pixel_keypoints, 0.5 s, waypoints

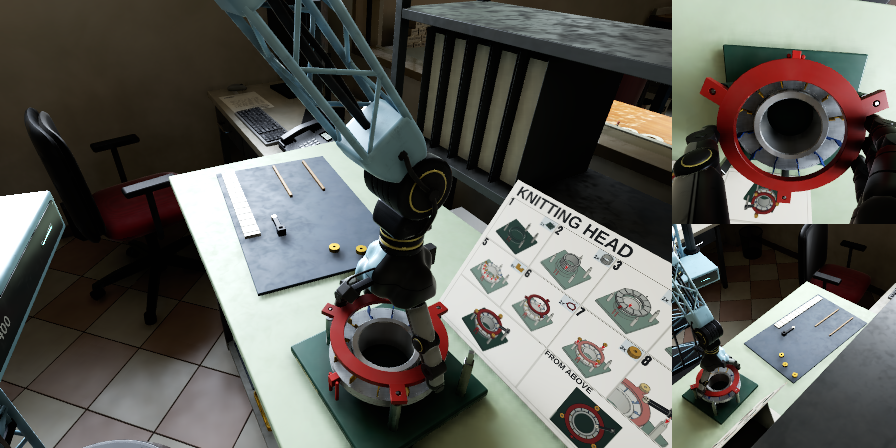R 90 176 666, 1 84 54, -53 -45 72, 152, tips 0 -97 173, 30 105 169, 0 110 166, -30 104 169. Base. Camera 632, 0 -82 -57

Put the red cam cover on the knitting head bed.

R559586511t500525509i500483508m500491505r500484507 B500500501
